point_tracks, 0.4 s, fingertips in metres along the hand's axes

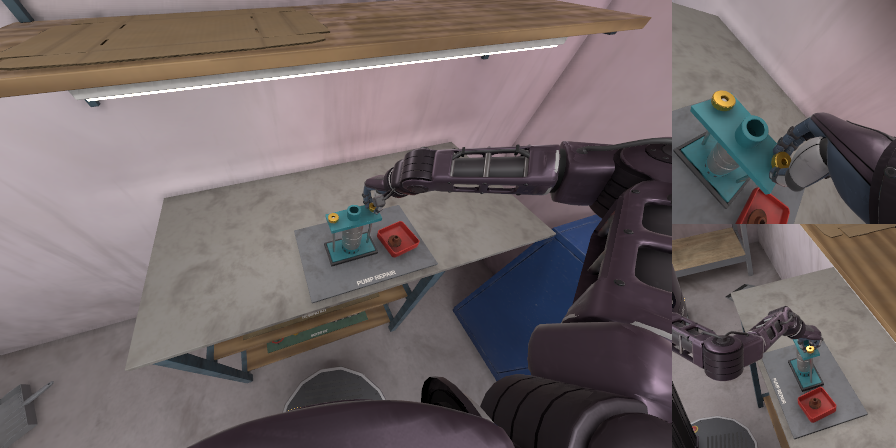R 95 -45 585, 0 63 78, -46 -69 56, 18, tips 11 23 104, 20 50 106, 5 57 105, -8 36 47, -18 35 43. Base. Head -7 52. Camera 1524, 0 -62 -78
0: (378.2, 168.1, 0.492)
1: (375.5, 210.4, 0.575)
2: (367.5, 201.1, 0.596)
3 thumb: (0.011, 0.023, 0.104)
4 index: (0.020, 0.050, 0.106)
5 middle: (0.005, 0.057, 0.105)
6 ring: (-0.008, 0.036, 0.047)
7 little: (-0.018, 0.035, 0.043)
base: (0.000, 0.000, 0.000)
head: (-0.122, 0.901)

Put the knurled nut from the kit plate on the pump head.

0: (378.3, 167.7, 0.495)
1: (370.1, 208.2, 0.582)
2: (372.6, 202.3, 0.595)
3 thumb: (0.014, 0.037, 0.100)
4 index: (0.018, 0.043, 0.103)
5 middle: (0.005, 0.051, 0.103)
6 ring: (-0.009, 0.036, 0.047)
7 little: (-0.017, 0.034, 0.043)
